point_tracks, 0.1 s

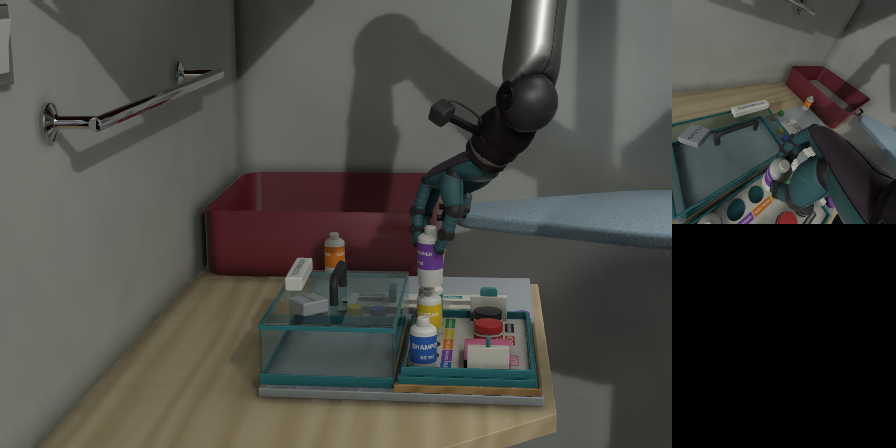R 128 22 1512, -23 97 11, -43 -20 88, 26, tips 15 24 124, 24 65 126, 6 65 125, -10 42 56, -22 42 51. Base. Camera 541, -2 -97 -23
0: (451.5, 152.8, 1.500)
1: (439.0, 243.0, 1.492)
2: (421.5, 235.8, 1.533)
3: (0.015, 0.024, 0.124)
4: (0.024, 0.065, 0.126)
5: (0.006, 0.065, 0.125)
6: (-0.010, 0.042, 0.056)
7: (-0.022, 0.042, 0.051)
base: (0.000, 0.000, 0.000)

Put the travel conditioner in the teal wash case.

0: (447.1, 189.9, 1.465)
1: (432.0, 281.2, 1.462)
2: (419.4, 275.6, 1.490)
3: (0.016, 0.041, 0.120)
4: (0.023, 0.056, 0.122)
5: (0.006, 0.057, 0.122)
6: (-0.010, 0.043, 0.056)
7: (-0.021, 0.042, 0.051)
